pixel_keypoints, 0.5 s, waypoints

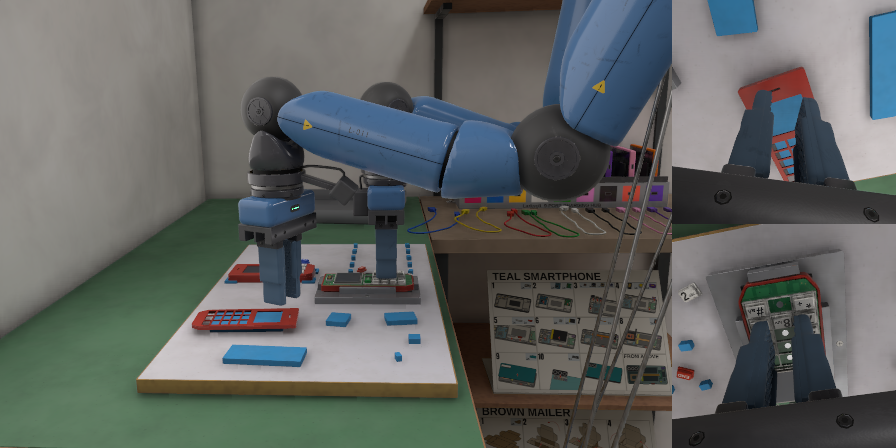R 73 62 903, 2 97 22, -7 22 -97, 17. L -67 83 783, 3 97 23, -52 21 -83, 20. Base. Camera 322, -3 -97 -22

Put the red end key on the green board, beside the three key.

R544426525542540526547551522 L442456501 B500500500
